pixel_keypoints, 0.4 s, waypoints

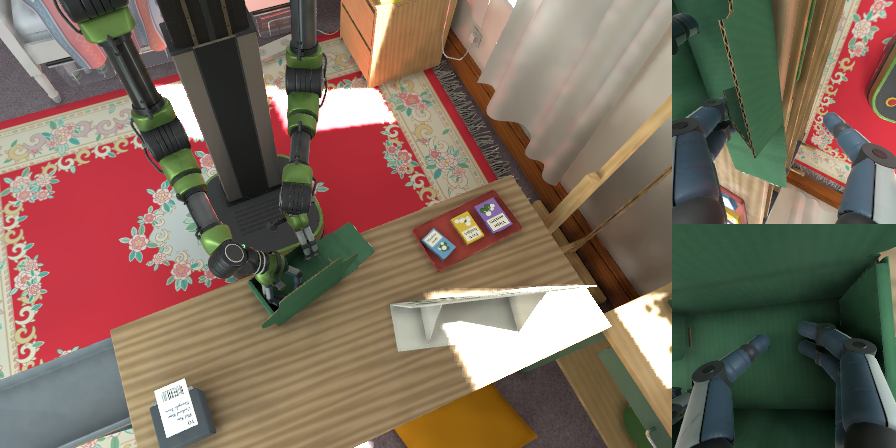R -128 192 1355, 36 66 66, -78 60 -17, 30, tips 0 -25 146, 12 23 147, -12 23 146. L -91 55 1422, 17 71 68, -42 -57 71, 87, tips 0 52 146, 12 -53 146, -12 -50 146. Base. Camera 2198, 1 -42 -91

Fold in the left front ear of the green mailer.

R433563506461592506444612506t500500500i500501500m500507503 L449482495452509496466541504t500500500i500502500m500500500 B500500500
